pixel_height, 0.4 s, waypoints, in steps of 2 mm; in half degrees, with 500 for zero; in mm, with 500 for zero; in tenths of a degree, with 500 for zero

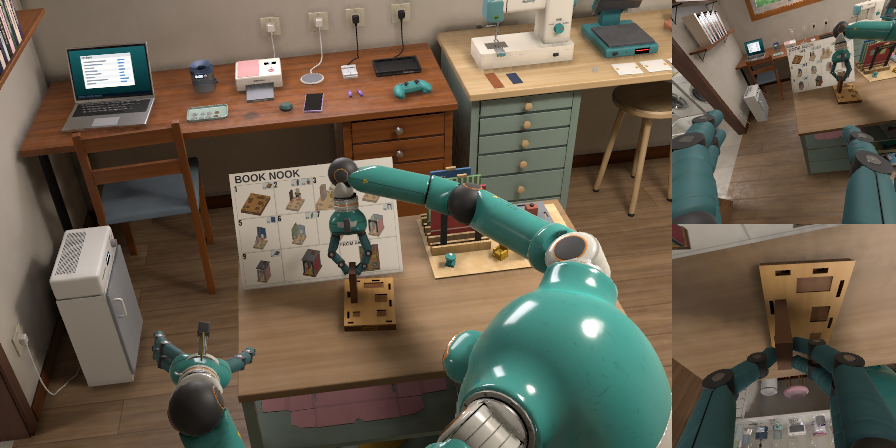R -43 1178 1419, 3 93 -38, 100 -3 -1, 12, tips 0 -14 145, 12 14 146, -12 14 146. L -277 881 875, -16 43 89, 96 26 4, 126, tips 0 75 145, 12 -74 147, -12 -74 147. Base. Camera 2152, -4 59 80, 100 7 0

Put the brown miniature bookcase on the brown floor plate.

R351267487500500500507t500496501i500504500m500504500 L204348635500501500500 B500500500
